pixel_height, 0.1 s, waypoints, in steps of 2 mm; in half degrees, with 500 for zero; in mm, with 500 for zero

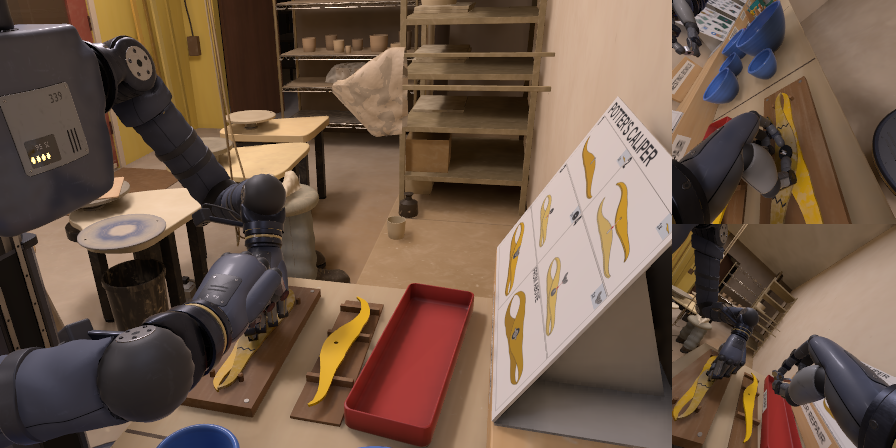R -106 349 562, 23 72 66, 24 -70 68, 2, tips 16 34 124, 16 59 125, 7 45 62, -10 43 56, -22 42 50. L -146 519 755, 0 100 0, 0 0 100, 8, tips 18 -30 107, 18 -62 108, 6 -43 70, -10 -40 62, -21 -39 56. Camera 1340, -2 40 91, 100 4 0

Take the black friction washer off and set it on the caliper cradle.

R256305496499500500499t501510497i501489496m500500500r500499500l501499501 L256329413500500500492t500496498i501507497m500500495r500500496l500500498
